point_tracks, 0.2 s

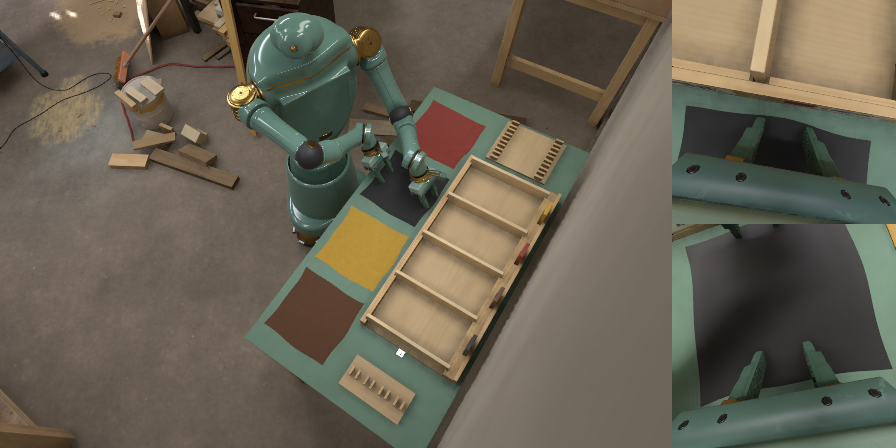R 195 -193 1859, 46 64 61, -61 73 -31, 50. L 355 -93 1791, 41 62 67, -61 73 -31, 50. Base. Camera 2396, -9 -45 -89
0: (372.2, 150.8, 1.786)
1: (390.1, 167.2, 1.870)
2: (379.8, 179.7, 1.848)
10: (420.3, 176.3, 1.711)
11: (424.4, 205.0, 1.780)
12: (434.6, 191.6, 1.802)
base: (0.000, 0.000, 0.000)

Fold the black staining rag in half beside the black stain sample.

0: (372.3, 151.2, 1.788)
1: (389.8, 168.1, 1.871)
2: (380.2, 179.7, 1.851)
10: (420.6, 176.7, 1.713)
11: (425.0, 204.8, 1.783)
12: (434.5, 192.4, 1.803)
